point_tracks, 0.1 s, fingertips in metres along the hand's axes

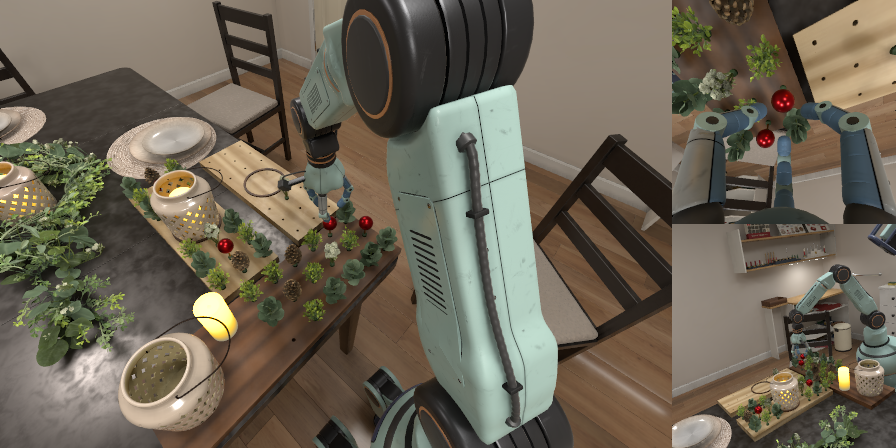R -18 -41 743, 7 62 78, 12 -78 61, 45, tips 0 -31 146, 26 15 146, -26 15 146. Base. Head -42 50. Camera 676, 0 -65 -76
0: (322.4, 169.1, 0.649)
1: (325.6, 216.6, 0.723)
2: (329.2, 196.6, 0.763)
3 thumb: (0.000, -0.031, 0.146)
4 index: (0.026, 0.015, 0.146)
5 middle: (-0.026, 0.015, 0.146)
base: (0.000, 0.000, 0.000)
head: (-0.734, 0.870)

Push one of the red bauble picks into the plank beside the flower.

0: (323.4, 171.2, 0.652)
1: (326.3, 218.6, 0.725)
2: (330.3, 198.7, 0.765)
4 index: (0.027, 0.015, 0.146)
